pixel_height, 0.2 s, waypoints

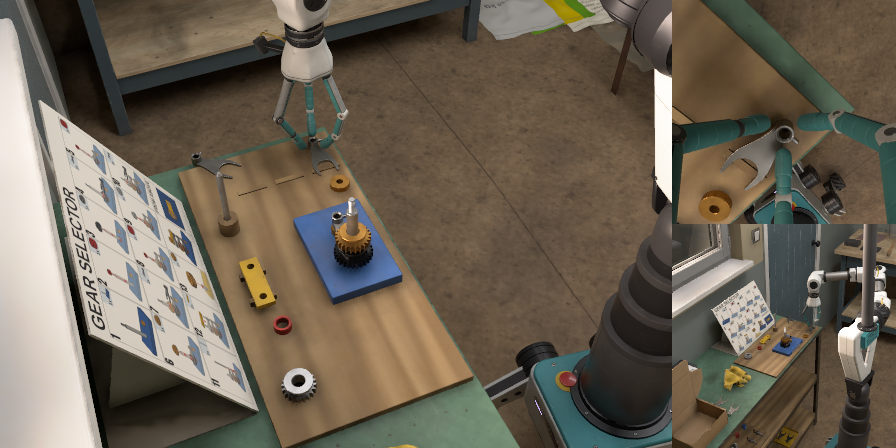R -72 880 1022, 0 100 0, 83 0 56, 28, tips 0 -20 200, 18 10 199, -18 10 200. Base. Camera 911, -3 73 68, 100 4 0

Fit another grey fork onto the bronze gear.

R312138032500499501487t500508500i494497500m507496500 B500501500
